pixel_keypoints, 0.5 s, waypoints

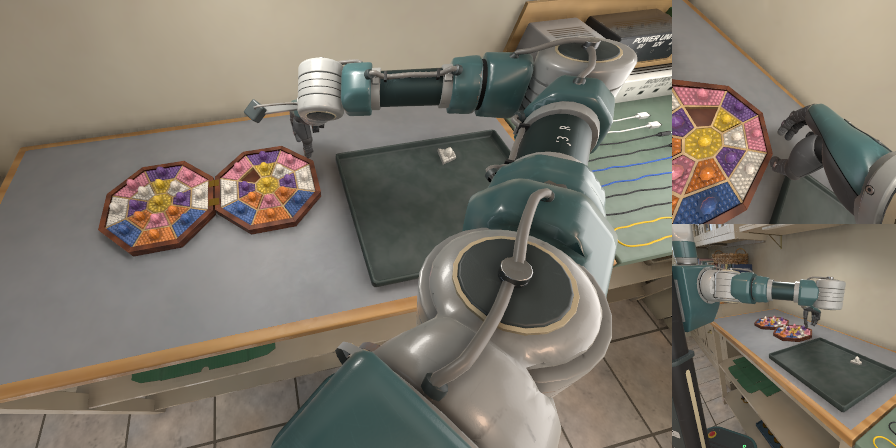R -68 -176 659, -1 52 85, -30 -82 49, 36, tips 15 21 125, 23 72 125, 6 72 125, -10 40 65, -22 39 59. Base. Head -46 57. Camera 1341, 0 -54 -84

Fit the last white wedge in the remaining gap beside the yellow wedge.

R570300531562383526556362522t500500500i500500500m500500500r500500501l500500500 B500500500 E500500
